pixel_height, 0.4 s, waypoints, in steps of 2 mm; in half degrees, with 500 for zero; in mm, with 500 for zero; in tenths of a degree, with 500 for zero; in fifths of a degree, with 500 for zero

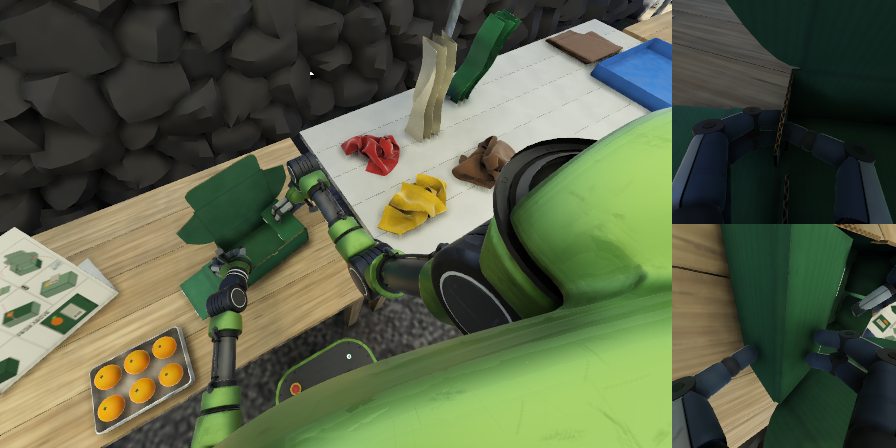R -178 805 490, -55 78 -30, -48 -59 -65, 52, tips 0 -36 133, 12 38 135, -12 29 131. L -359 828 355, -61 54 59, 71 3 71, 0, tips 0 5 126, 12 -8 131, -12 -9 130. Base. Head -29 60. Camera 1669, 0 87 50, 100 0 0

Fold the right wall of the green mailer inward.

R287221422487502489490t500505499i500494499m500497499 L224255419502501501500t500485488i500514492m500516489 B500500500
